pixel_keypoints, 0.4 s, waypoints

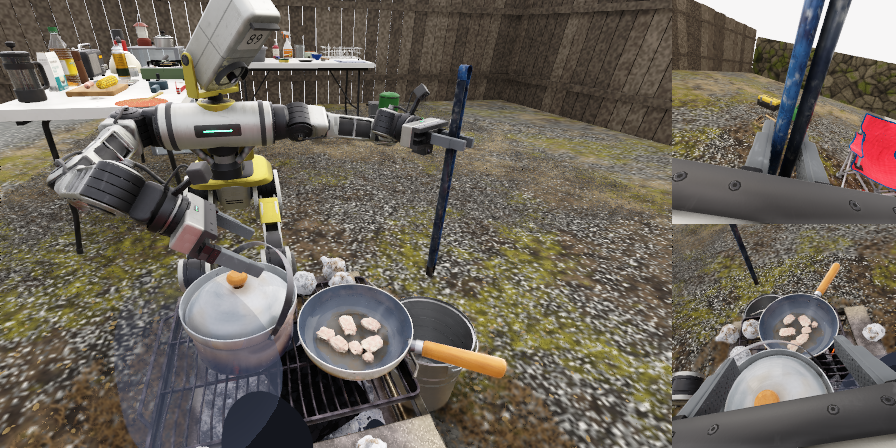R -143 42 554, 74 43 52, 33 44 -83, 110. L 263 -166 685, 67 39 -63, -74 33 -59, 23. Camera 1031, 2 -86 -50

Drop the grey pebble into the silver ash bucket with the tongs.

R344489500 L583432607622463631630456623
